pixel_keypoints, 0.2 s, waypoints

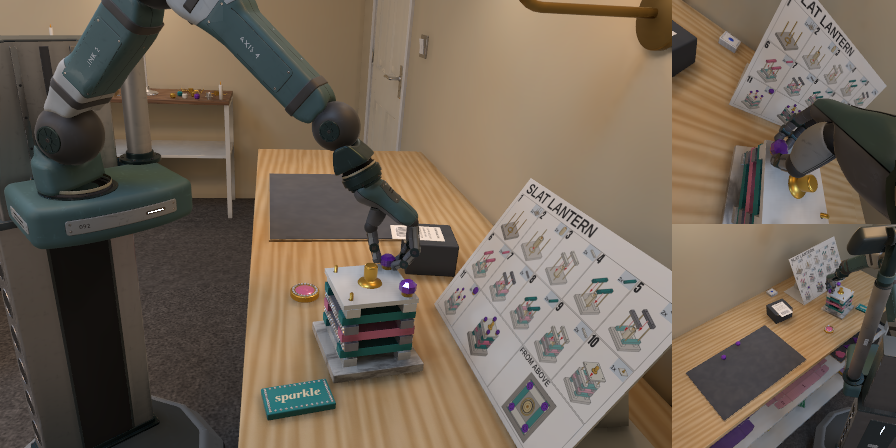R 86 57 891, -13 91 39, 96 22 -19, 17, tips 12 33 123, 23 64 125, 4 64 124. Base. Camera 545, 5 -92 -39

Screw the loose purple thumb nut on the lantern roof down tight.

R562451497543547498555551501t519532484i498481492m500490496 B500500501
